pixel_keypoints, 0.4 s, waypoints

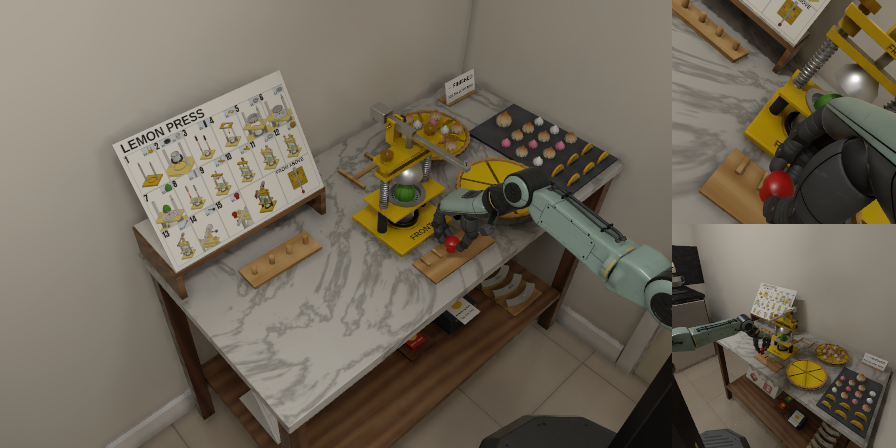R 266 36 1403, 0 70 72, -69 -52 50, 23, tips 19 35 148, 31 77 150, 8 77 149, -13 52 67. Base. Camera 1116, -1 -70 -71

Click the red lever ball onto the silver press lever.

R661444459650505470639493463t504530489i498483495m499486494r500500500 B500500500
